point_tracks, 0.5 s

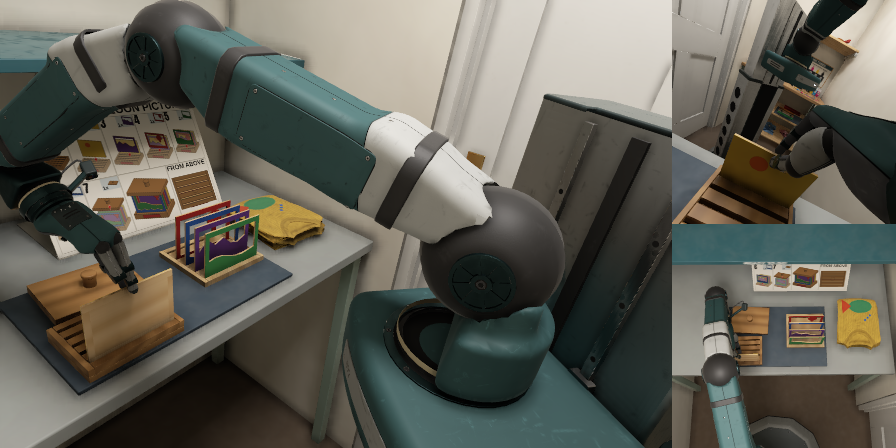R -303 86 631, 27 84 47, 76 11 -64, 0, tips 15 36 125, 16 56 126, 6 45 64. Base. Camera 534, 15 -88 -44
0: (81.0, 211.8, 0.574)
1: (122.8, 281.0, 0.637)
2: (129.1, 283.8, 0.624)
3: (0.015, 0.036, 0.125)
4: (0.016, 0.056, 0.126)
5: (0.006, 0.045, 0.064)
base: (0.000, 0.000, 0.000)

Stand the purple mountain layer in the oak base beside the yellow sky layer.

0: (88.4, 188.5, 0.564)
1: (131.6, 254.3, 0.641)
2: (137.2, 260.3, 0.624)
3: (0.015, 0.032, 0.125)
4: (0.016, 0.060, 0.126)
5: (0.006, 0.044, 0.072)
